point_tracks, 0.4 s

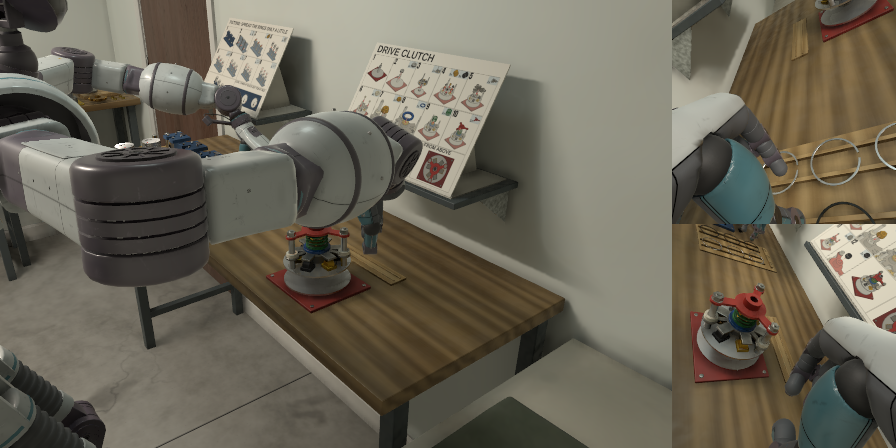R 61 39 1079, 1 91 42, 2 -42 91, 15, tips 24 33 133, 26 84 135, 9 55 92. L -235 -136 1752, 1 91 42, -85 -22 48, 23, tips 21 -28 153, 22 -88 155, 8 -54 93. Base. Camera 702, 0 -91 -42
0: (368.9, 184.0, 1.029)
1: (368.0, 248.1, 1.063)
2: (367.4, 239.6, 1.095)
3: (0.024, 0.033, 0.133)
4: (0.026, 0.084, 0.135)
5: (0.009, 0.055, 0.092)
10: (255.4, 140.1, 1.702)
11: (252.4, 177.0, 1.763)
12: (263.5, 179.5, 1.742)
13: (0.021, -0.028, 0.153)
14: (0.022, -0.088, 0.155)
15: (0.008, -0.054, 0.093)
base: (0.000, 0.000, 0.000)

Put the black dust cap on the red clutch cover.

0: (368.9, 184.5, 1.029)
1: (368.0, 248.6, 1.063)
2: (367.4, 240.0, 1.095)
3: (0.024, 0.034, 0.133)
10: (250.4, 138.8, 1.764)
11: (247.4, 174.6, 1.824)
12: (258.9, 176.7, 1.805)
13: (0.022, -0.027, 0.153)
14: (0.021, -0.088, 0.154)
15: (0.008, -0.055, 0.093)
